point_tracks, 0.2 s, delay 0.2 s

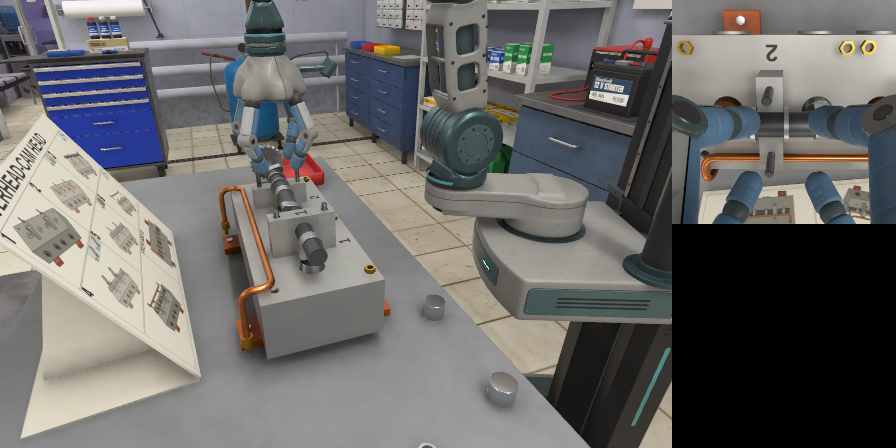R -100 -113 695, 2 88 47, -46 43 -78, 56, tips 0 -37 157, 38 0 157, 0 38 157, -38 0 158. Base. Camera 413, -3 -88 -47
0: (267.9, 80.3, 0.639)
1: (287.3, 148.9, 0.725)
2: (261.3, 162.6, 0.665)
3: (0.000, -0.037, 0.157)
4: (0.038, 0.000, 0.157)
5: (0.000, 0.038, 0.157)
6: (-0.038, 0.000, 0.158)
base: (0.000, 0.000, 0.000)

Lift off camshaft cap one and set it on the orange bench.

0: (282.0, 91.1, 0.552)
1: (302.3, 167.8, 0.637)
2: (274.1, 185.4, 0.578)
3: (0.000, -0.037, 0.158)
5: (0.000, 0.037, 0.157)
